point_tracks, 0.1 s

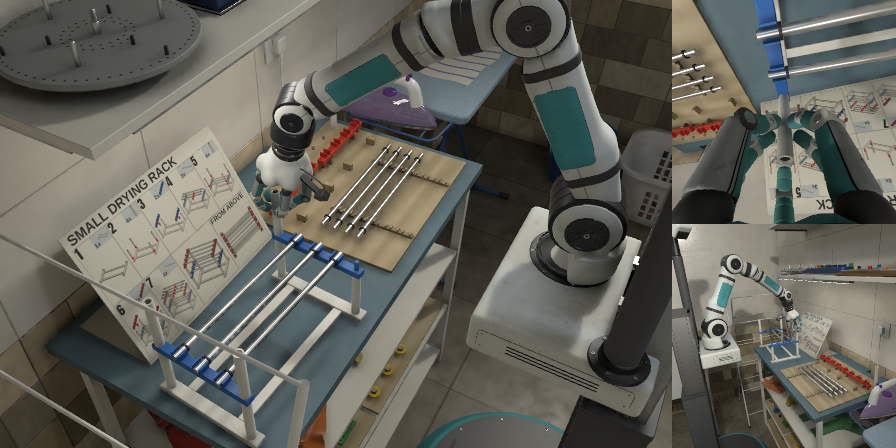R -115 -42 1311, -20 61 77, -97 -24 -6, 24, tips 0 -19 146, 18 -6 146, 12 16 146, -12 17 146, -18 -6 146. Base. Camera 1921, 0 -75 -67
0: (284.9, 160.5, 1.219)
1: (287.4, 204.4, 1.313)
2: (265.6, 199.1, 1.310)
3: (0.000, -0.019, 0.146)
4: (0.018, -0.006, 0.146)
5: (0.012, 0.016, 0.146)
6: (-0.012, 0.017, 0.146)
7: (-0.018, -0.006, 0.146)
base: (0.000, 0.000, 0.000)

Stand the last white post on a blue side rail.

0: (285.0, 160.1, 1.218)
1: (289.7, 204.6, 1.312)
2: (263.5, 198.2, 1.309)
3: (0.000, -0.023, 0.146)
4: (0.022, -0.008, 0.146)
5: (0.014, 0.020, 0.146)
6: (-0.014, 0.020, 0.146)
7: (-0.023, -0.008, 0.147)
base: (0.000, 0.000, -0.001)
